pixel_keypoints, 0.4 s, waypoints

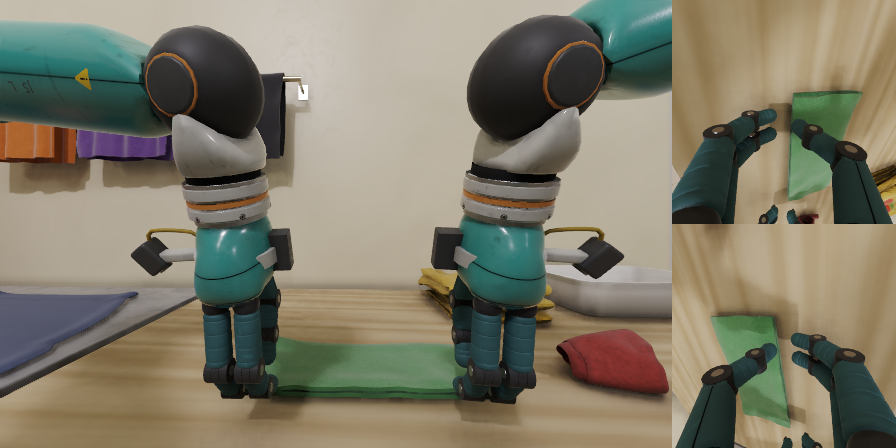R 124 130 265, 0 94 34, -10 34 -94, 15, tips 0 -17 145, 12 16 147, -12 16 146. L -70 131 271, 6 94 33, 6 -34 94, 16, tips 0 17 145, 12 -16 147, -12 -15 146. Base. Head 6 0. Camera 959, 0 -100 0

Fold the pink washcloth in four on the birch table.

R654486521629661479641695491t500499500i500500500m500500500 L406492528429662487419695499t500501500i500499500m500500500 B500500500
